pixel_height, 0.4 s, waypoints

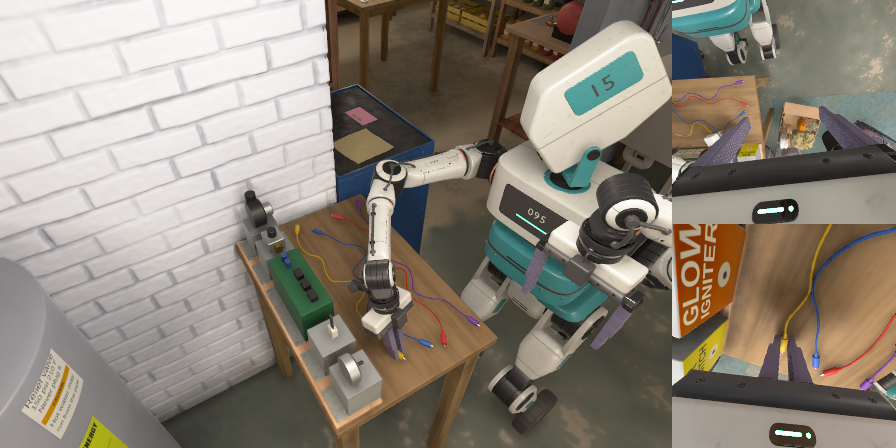R 109 979 536, 19 97 -18, 69 0 72, 13. L 370 650 424, 0 100 0, 56 0 -83, 128. Base. Camera 994, -3 70 71, 100 5 0

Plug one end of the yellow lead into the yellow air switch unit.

R396342058500513500487 B500500500
